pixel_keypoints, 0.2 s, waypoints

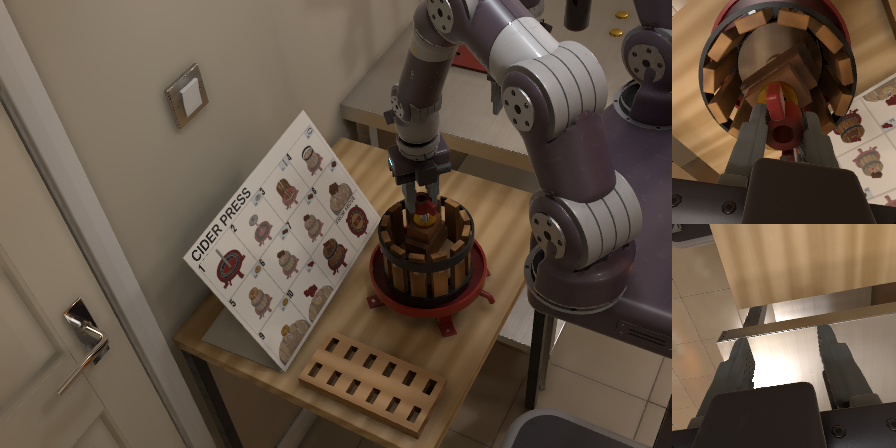R 342 -219 1498, 12 69 72, -85 -30 43, 55. L 149 -41 1367, 11 69 72, -96 26 -9, 29. Base. Camera 1219, -12 -69 -72

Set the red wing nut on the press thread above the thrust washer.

R679251500695336500658322500 L584388504576468505597459504 B500500500
